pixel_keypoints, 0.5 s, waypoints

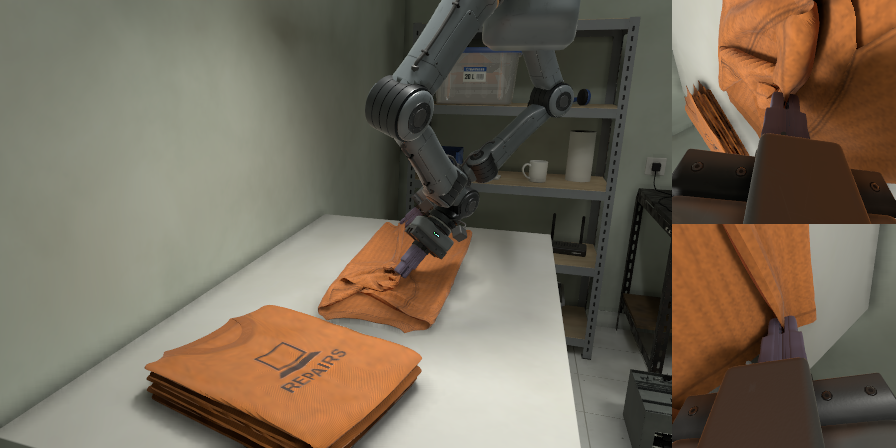R 214 -5 1654, -67 62 40, -66 -75 4, 3. L 149 105 1203, -63 77 -7, 75 63 21, 3. Base. Camera 459, 1 -97 -26

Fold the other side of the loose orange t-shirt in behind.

R596453499569494499566490499 L597490490567555494561548496 B500500500
